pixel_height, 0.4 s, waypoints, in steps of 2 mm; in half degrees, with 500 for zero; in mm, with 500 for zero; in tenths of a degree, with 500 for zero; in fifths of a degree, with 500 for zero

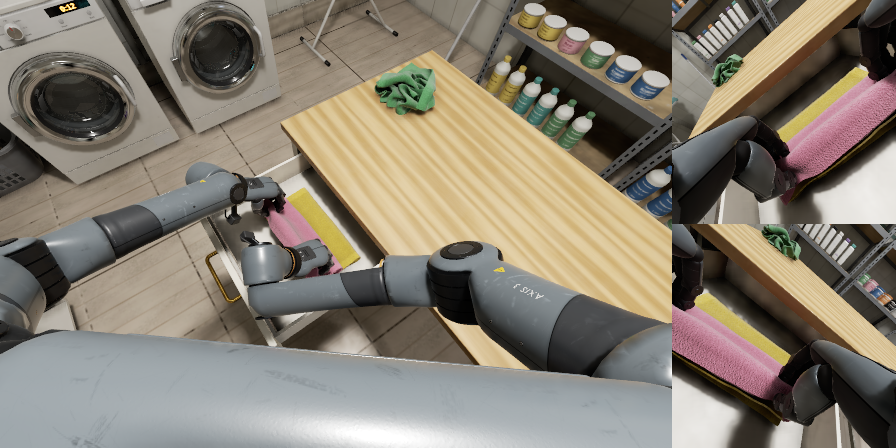R -63 746 283, -2 100 -1, 82 2 57, 11, tips 17 36 122, 25 64 125, 6 64 124, -14 59 122. L -178 749 443, -1 100 -1, -82 -2 -57, 15, tips 18 -33 123, 25 -63 125, 6 -65 125, -14 -60 122. Base. Head 5 62. Camera 1483, 0 88 47, 100 0 0

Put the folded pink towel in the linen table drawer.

R300270367496500506489t503524490i499484494m500491496r500499500 L261215365496500506486t502473489i499517494m500511496r500503499 B500500500 E499500
